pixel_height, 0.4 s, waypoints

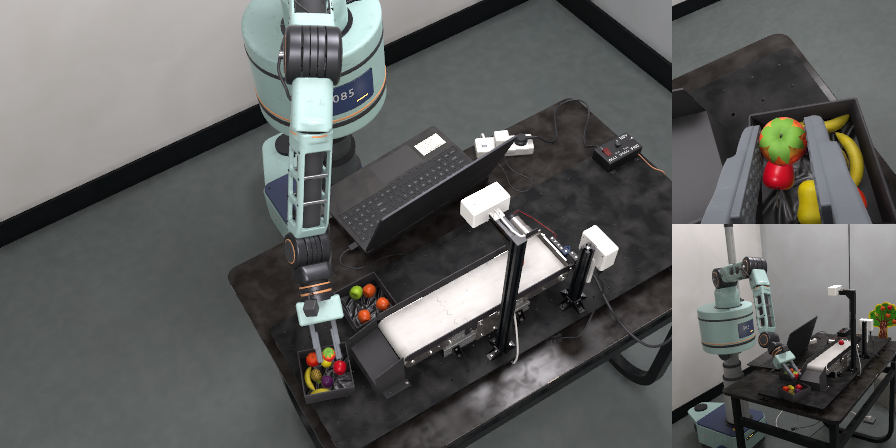R -146 1380 677, 15 55 -82, -98 0 -18, 25. Camera 1460, -8 80 59, 100 10 0

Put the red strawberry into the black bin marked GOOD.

R331358051500500500475
